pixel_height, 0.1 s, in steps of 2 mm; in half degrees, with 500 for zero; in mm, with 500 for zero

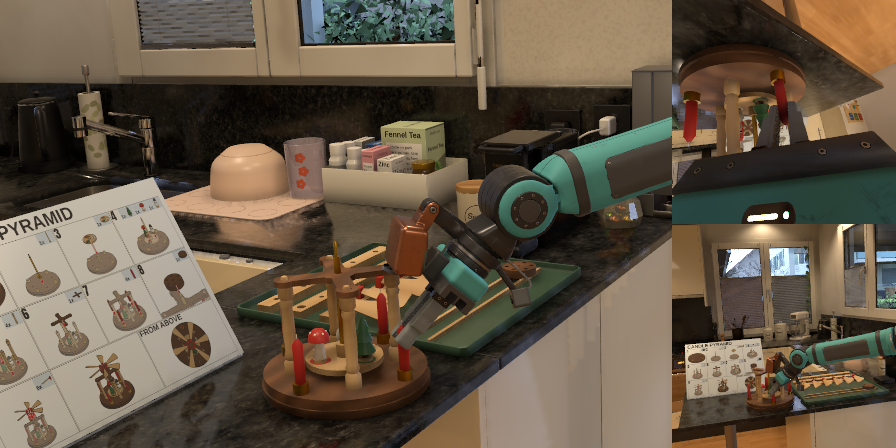R 52 471 1229, -69 71 -10, 16 1 -99, 13. Camera 1469, -2 25 97, 100 8 0

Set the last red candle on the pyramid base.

R403334499499500500517
